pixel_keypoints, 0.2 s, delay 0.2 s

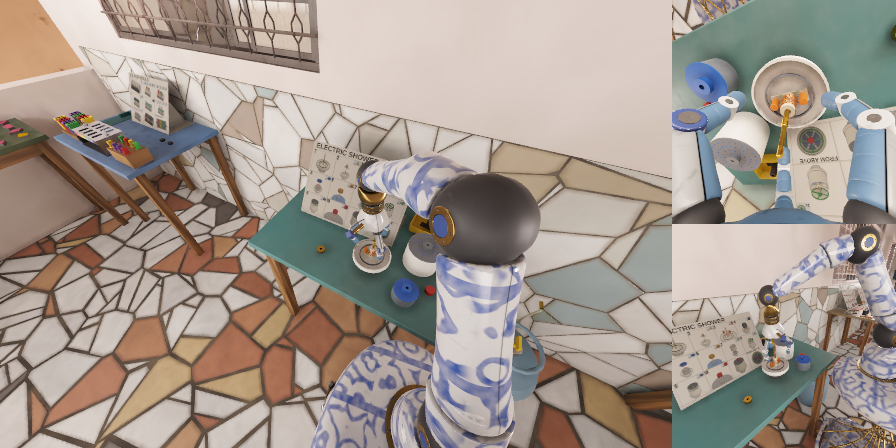R 119 59 715, 13 69 71, -21 -68 70, 94, tips 0 -55 146, 47 27 146, -47 27 146. Base. Camera 1528, 0 -66 -75

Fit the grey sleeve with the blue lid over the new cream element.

R547503474556562482534520482t500499500i501501500m498501500 B500500500
